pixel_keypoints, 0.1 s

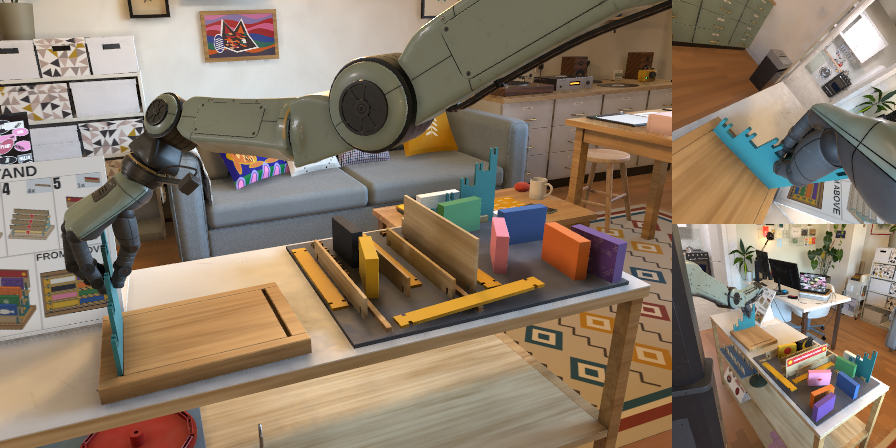R -347 86 799, -7 89 45, -87 17 -47, 0, tips 20 45 148, 26 65 150, 6 63 149, -17 59 145. Base. Camera 469, -4 -94 -35

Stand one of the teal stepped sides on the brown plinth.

R263482494279585496268588499t499523491i500482492m500496498r501497499 B500500500
